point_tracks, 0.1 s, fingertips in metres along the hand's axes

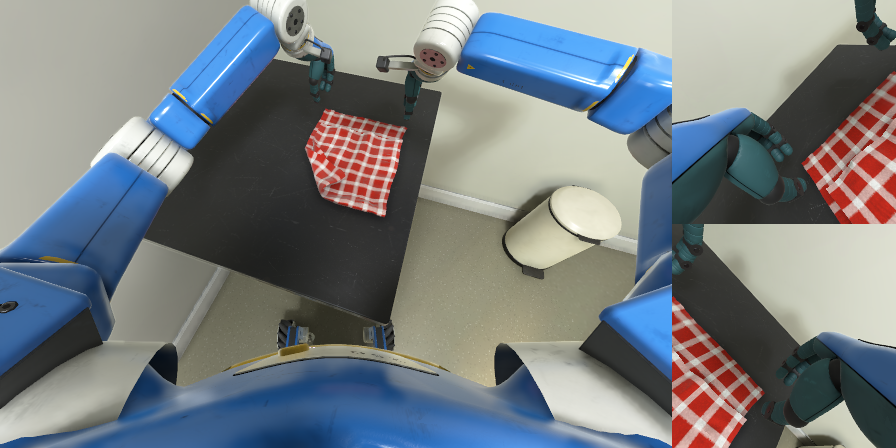R 170 -273 599, 0 50 87, 22 -85 48, 34, tips 16 21 125, 21 71 125, 4 71 125. L -35 -329 631, 0 50 87, -42 79 -45, 35, tips 16 -21 124, 21 -70 126, 4 -71 125. Base. Head 0 60. Camera 1211, 0 -49 -87
0: (422.6, 51.2, 0.495)
1: (406.5, 113.9, 0.586)
2: (408.5, 99.4, 0.612)
3 thumb: (0.016, 0.021, 0.125)
4 index: (0.021, 0.071, 0.125)
5 middle: (0.004, 0.071, 0.125)
10: (318.0, 34.8, 0.527)
11: (315.7, 96.3, 0.618)
12: (325.5, 84.1, 0.643)
13 thumb: (0.016, -0.021, 0.124)
14 index: (0.021, -0.070, 0.126)
15 middle: (0.004, -0.071, 0.125)
base: (0.000, 0.000, 0.000)
head: (0.000, 1.050)

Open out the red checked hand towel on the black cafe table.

0: (420.6, 61.1, 0.512)
1: (405.3, 119.1, 0.605)
2: (407.1, 107.1, 0.627)
3 thumb: (0.016, 0.026, 0.124)
4 index: (0.021, 0.068, 0.125)
5 middle: (0.004, 0.070, 0.125)
10: (321.5, 43.6, 0.545)
11: (319.1, 101.2, 0.639)
12: (327.9, 90.3, 0.661)
13 thumb: (0.016, -0.026, 0.124)
14 index: (0.021, -0.067, 0.125)
15 middle: (0.004, -0.069, 0.125)
